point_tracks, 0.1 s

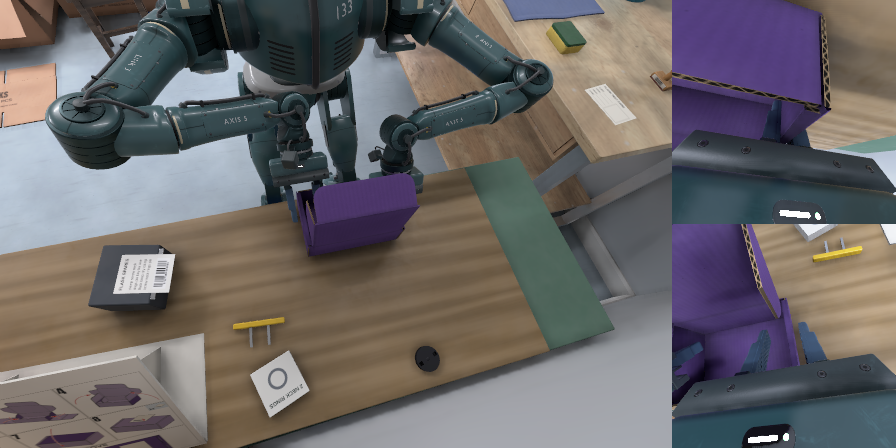R -63 -22 653, 11 91 40, -97 19 -16, 40. L 137 -11 733, 6 82 57, 97 -18 16, 9. Base. Camera 1463, 8 -38 -92
0: (296.2, 156.3, 0.606)
1: (319.3, 210.0, 0.658)
2: (291.4, 215.2, 0.649)
10: (395.1, 172.5, 0.665)
11: (398.1, 217.4, 0.735)
12: (386.6, 219.6, 0.730)
base: (0.000, 0.000, 0.000)

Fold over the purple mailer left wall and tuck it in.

0: (297.6, 159.7, 0.593)
1: (322.3, 216.0, 0.632)
2: (293.3, 221.6, 0.623)
10: (394.1, 175.9, 0.677)
11: (395.9, 220.5, 0.745)
12: (388.2, 222.0, 0.742)
